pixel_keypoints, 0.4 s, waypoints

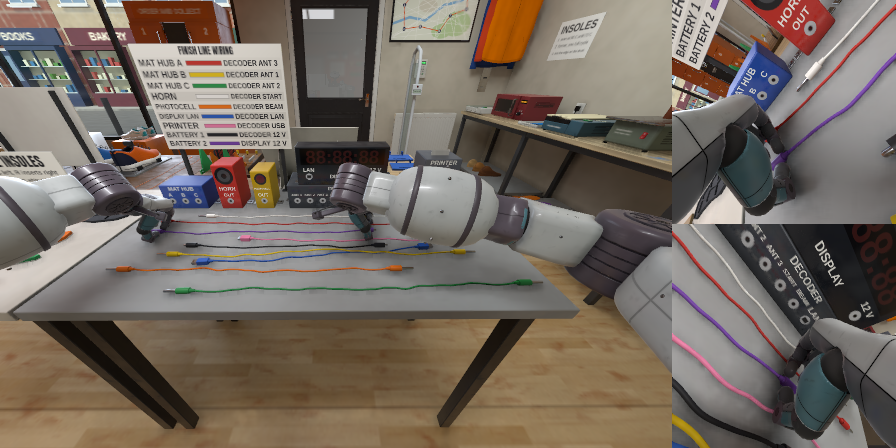R 100 23 690, 37 74 57, 2 -62 79, 5, tips 24 40 132, 26 78 135, 8 54 93. L -541 28 682, -37 74 56, 4 62 -79, 5, tips 23 -40 133, 26 -77 135, 8 -54 93. Base. Head 0 33. Camera 398, 0 -84 -54

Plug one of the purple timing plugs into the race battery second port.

R519465503532514508531508498t501503501i501494500m500500500 L320467504321516508324511498t501497500i500506500m500501500 B500500500
